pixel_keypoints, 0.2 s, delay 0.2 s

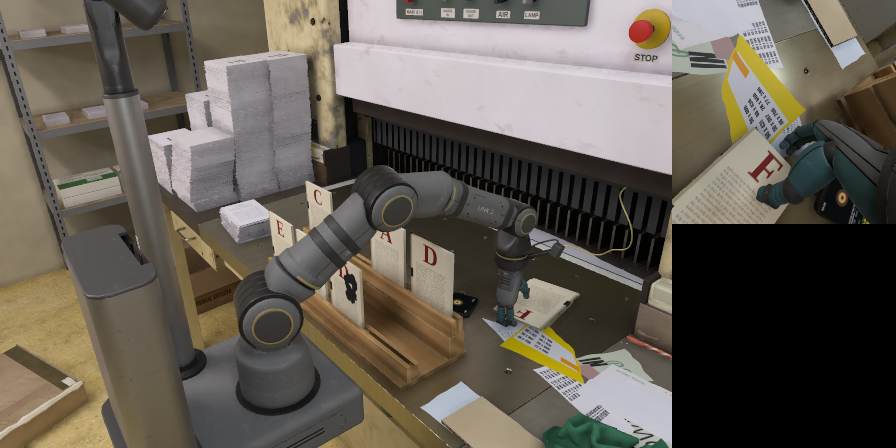R 383 177 1136, 47 53 70, -54 81 -25, 54, tips 13 6 104, 18 72 105, 4 73 105. Base. Camera 1565, -6 -90 -42

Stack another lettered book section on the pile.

R672583503687600509675642507t500500500i500500500m500500500 B500500500
